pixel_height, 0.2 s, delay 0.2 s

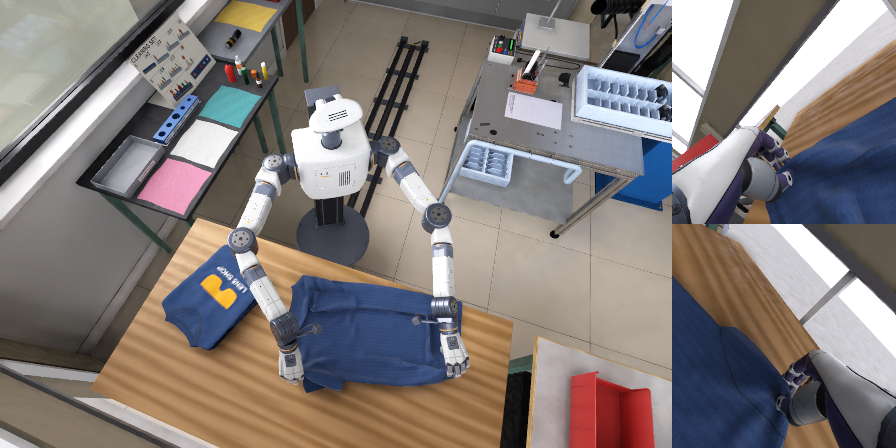R -137 1277 116, 0 100 -4, 16 -4 -99, 1, tips 16 43 122, 21 59 125, 4 59 124, -13 55 122, -28 57 109. L 382 1270 114, 15 86 -49, -5 51 86, 1, tips 16 -42 122, 21 -59 125, 3 -58 125, -13 -54 122, -27 -55 109. Base. Camera 1333, -1 88 48, 100 1 0

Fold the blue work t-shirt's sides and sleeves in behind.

R298362083498502499499t500508497i500491497m500498499r500500500l500500500 L449368066502502501499t500489496i499509497m500503499r500500500l500500500 B500500500
